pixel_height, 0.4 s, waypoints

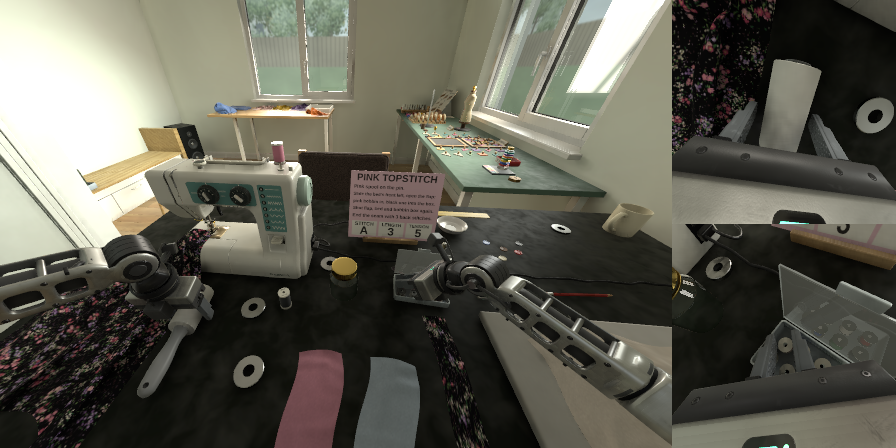R 179 453 399, -42 71 56, 80 0 60, 22. L -330 454 303, -1 98 18, 100 0 3, 72. Base. Head 6 34. Camera 478, 0 57 82, 100 0 0

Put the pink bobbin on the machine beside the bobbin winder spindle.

R404280024500501500494 L189313024499500499476 B500500500 E500500
